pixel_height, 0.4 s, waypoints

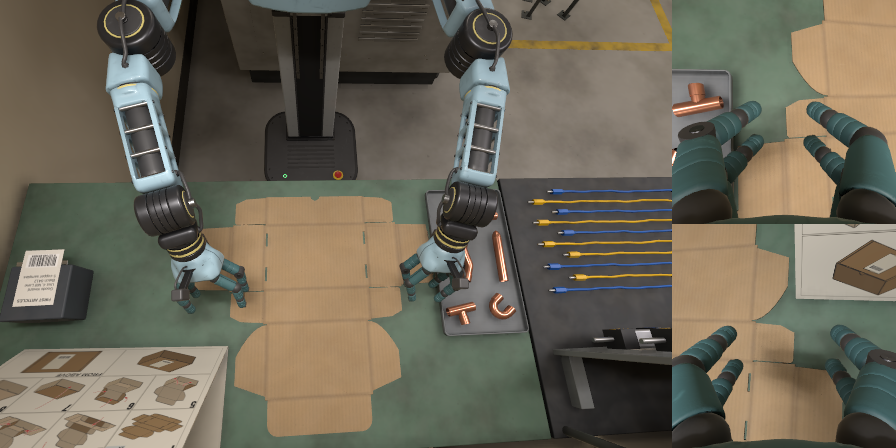R -190 681 68, 18 84 -50, -98 15 -10, 84, tips 19 -50 131, 19 50 131, -19 50 131, -19 -50 131. L 225 685 88, -13 84 -52, -99 -14 1, 40, tips 19 28 131, 19 -28 131, -19 -28 131, -19 28 131. Base. Camera 795, 6 95 31, 100 -6 0

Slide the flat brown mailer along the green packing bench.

R220298086498500500501t500500500i500500500m500500500 L418290082497499499500t500500500i500500500m500500500r500500501 B500500500
